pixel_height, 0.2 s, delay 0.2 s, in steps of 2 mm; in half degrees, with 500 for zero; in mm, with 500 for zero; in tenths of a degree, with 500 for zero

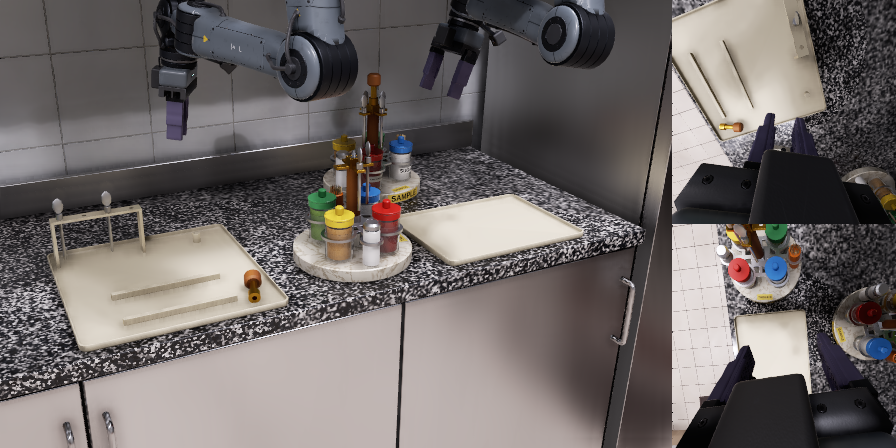R 214 375 1579, -32 93 -19, -51 0 86, 80. L -292 418 1411, -11 99 1, 5 -1 100, 24. Base. Camera 1522, 0 39 92, 100 -1 0

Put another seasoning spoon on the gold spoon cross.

R440087574500500500500 L121137544501458492500 B500500500
